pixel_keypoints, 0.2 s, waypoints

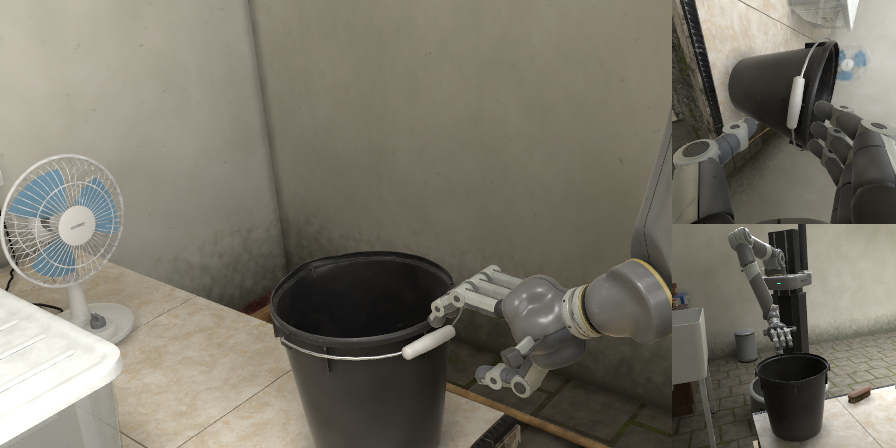R 181 154 1082, -57 28 77, -45 -89 0, 75, tips 0 -50 176, 30 48 178, 0 48 178, -30 48 178. Camera 832, -11 -92 -39

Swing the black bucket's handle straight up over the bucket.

R682634523633709521600611521t500500500i500500500m500500500r500500500
